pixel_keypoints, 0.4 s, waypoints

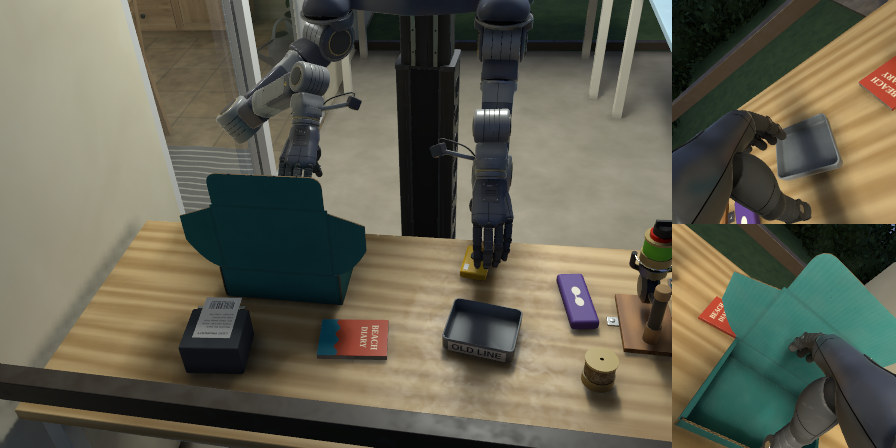R -54 -72 1460, 7 82 56, -23 56 -79, 96, tips 15 -23 117, 21 116 118, 4 116 119, -13 116 116, -29 115 94. L 285 44 1343, 6 80 60, 12 -60 79, 82, tips 15 1 125, 21 -95 126, 4 -97 125, -12 -96 122, -28 -96 106. Camera 1030, -9 -79 -60

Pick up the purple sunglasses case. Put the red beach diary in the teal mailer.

R508362463514427462508461452t500501500i500500501m500499500r500500500l500498502 L664475504649527501666571504t500500499i500501500m500503500r500500500l500500500
